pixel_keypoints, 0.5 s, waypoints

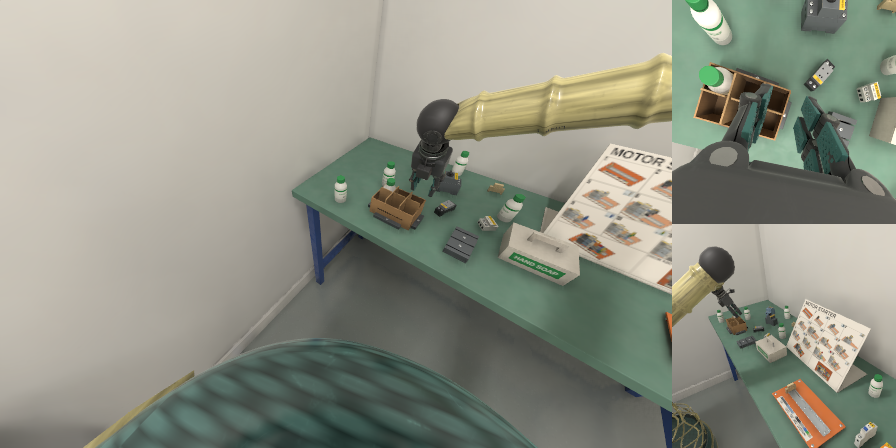R 266 -120 669, 23 39 89, 82 42 -39, 41. Base. Camera 557, 0 -68 -73

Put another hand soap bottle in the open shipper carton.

R674399499640432502666440508 B500500500
